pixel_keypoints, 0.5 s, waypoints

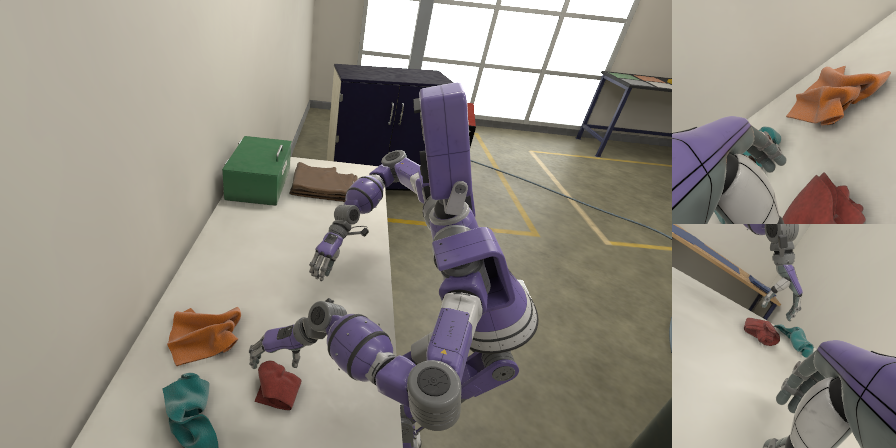R -40 169 1407, -25 94 25, -41 13 -90, 36, tips 15 21 124, 21 72 125, 4 72 125, -13 72 122. L -151 345 1071, -16 82 55, 98 18 2, 80, tips 15 0 125, 21 -94 125, 4 -95 125, -12 -96 122. Base. Camera 991, 9 -83 -54

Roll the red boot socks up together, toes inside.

R496524500492571503482578497t500500500i499500500m500500500 L438670516455723514415711516t500501500i500499500m500501500r500500500 B500500500
